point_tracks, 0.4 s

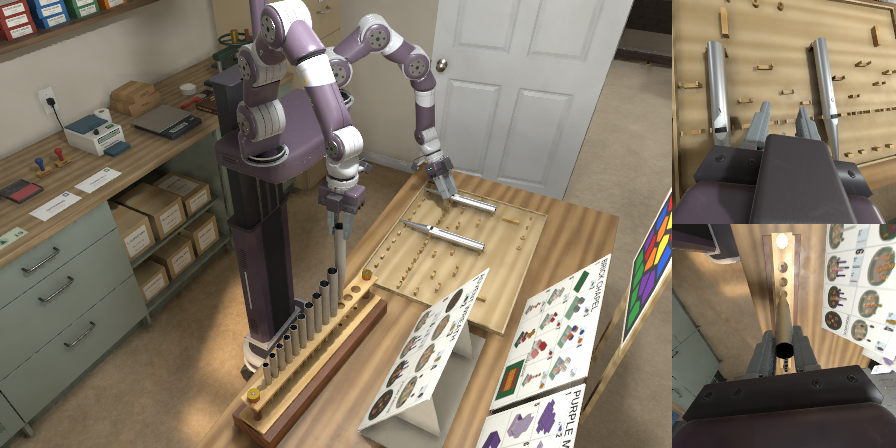R 10 15 1164, -2 81 58, 89 28 -35, 26. L 403 -110 1760, 39 92 8, -70 36 -62, 38. Base. Camera 1147, 0 -77 -63
0: (341.1, 185.5, 1.094)
1: (330.6, 226.6, 1.172)
2: (348.3, 232.2, 1.155)
10: (435.7, 160.8, 1.750)
11: (443.9, 194.7, 1.742)
12: (453.0, 189.5, 1.778)
base: (0.000, 0.000, 0.000)

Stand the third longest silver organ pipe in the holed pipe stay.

0: (341.4, 185.5, 1.094)
1: (334.1, 227.6, 1.168)
2: (345.3, 231.2, 1.158)
10: (451.5, 159.8, 1.783)
11: (458.3, 192.8, 1.809)
12: (463.6, 185.1, 1.848)
